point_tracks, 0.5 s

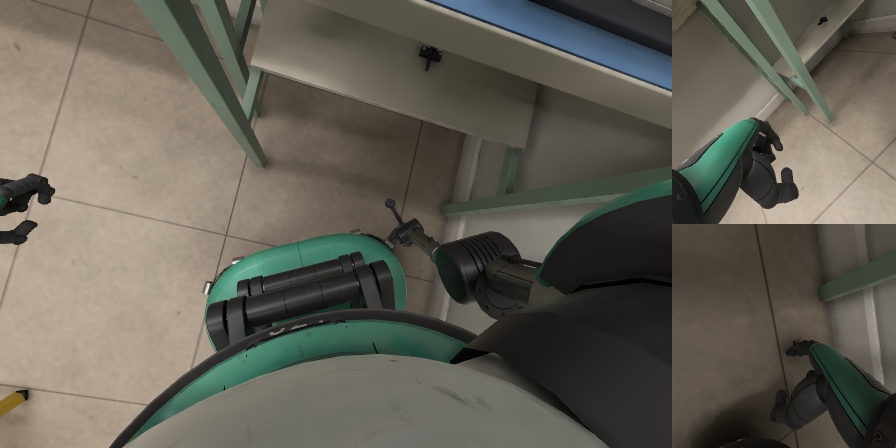R 204 55 939, -39 40 83, 80 -31 52, 86, tips 17 28 107, 22 113 121, 4 144 111, -9 40 66, -21 39 60. L -460 -18 406, -13 2 99, -45 89 -7, 16, tips 17 -25 106, 17 -69 108, 7 -44 74, -10 -40 66, -21 -39 59. Base. Head -15 59. Camera 943, 13 -2 -99
0: (412.3, 224.9, 0.840)
1: (381.0, 243.1, 0.912)
2: (400.9, 233.3, 0.967)
3: (0.017, 0.028, 0.107)
4: (0.022, 0.113, 0.121)
5: (0.004, 0.144, 0.111)
6: (-0.009, 0.040, 0.066)
7: (-0.021, 0.039, 0.060)
10: (-65.8, 204.7, 0.287)
11: (35.5, 221.5, 0.404)
12: (47.7, 201.3, 0.407)
13: (0.017, -0.025, 0.106)
14: (0.017, -0.069, 0.108)
15: (0.007, -0.044, 0.074)
16: (-0.010, -0.040, 0.066)
17: (-0.021, -0.039, 0.059)
base: (0.000, 0.000, 0.000)
head: (-0.262, 1.025)

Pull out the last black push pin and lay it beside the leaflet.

0: (412.2, 225.0, 0.840)
1: (381.5, 242.9, 0.913)
2: (400.3, 233.6, 0.966)
4: (0.021, 0.115, 0.120)
5: (0.004, 0.131, 0.119)
10: (-65.8, 204.7, 0.287)
11: (35.6, 221.5, 0.404)
12: (47.7, 201.3, 0.407)
13: (0.017, -0.026, 0.106)
14: (0.017, -0.068, 0.108)
15: (0.007, -0.044, 0.073)
